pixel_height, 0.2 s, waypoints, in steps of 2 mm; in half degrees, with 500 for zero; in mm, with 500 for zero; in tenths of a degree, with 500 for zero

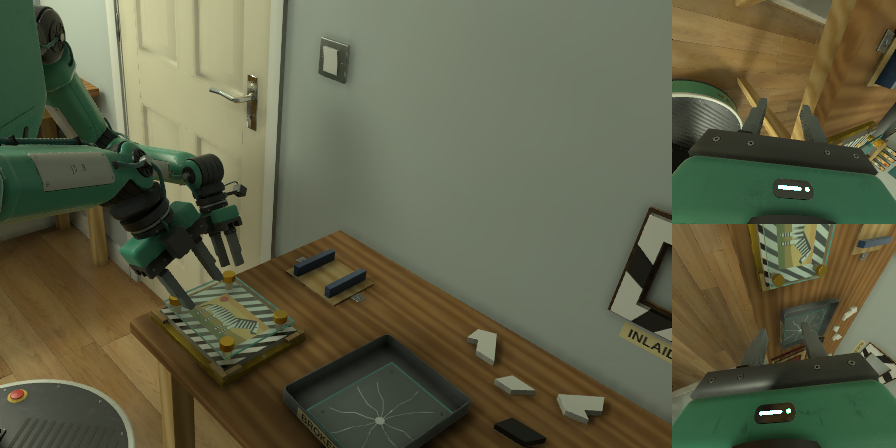R -150 532 712, 50 87 6, 55 -36 75, 50. L -165 750 1111, 36 86 -36, 62 -51 -60, 50. Base. Camera 1529, 5 49 87, 100 -10 0

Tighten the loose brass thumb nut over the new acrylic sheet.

done
